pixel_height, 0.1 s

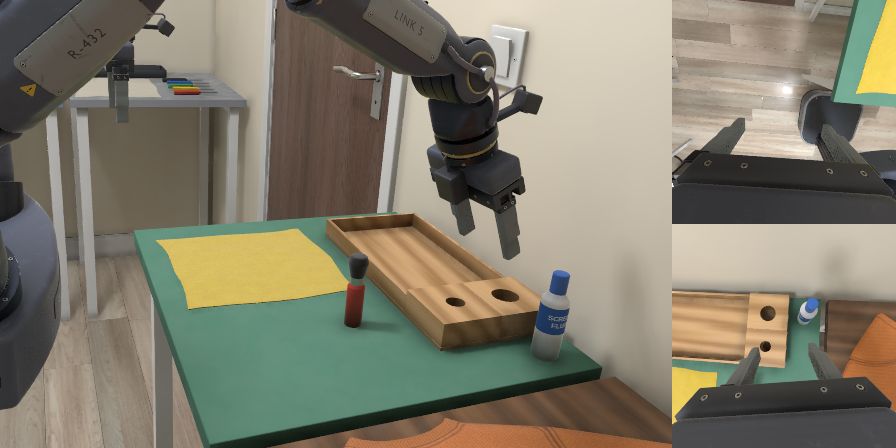R 210 296 773, 36 91 22, 52 1 -86, 69. L -371 275 1217, 0 100 0, 39 0 -92, 110. Base. Camera 455, 3 36 93, 100 -8 0

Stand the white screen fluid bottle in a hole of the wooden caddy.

R525247154504498494497 L117107180500500500500 B500500500
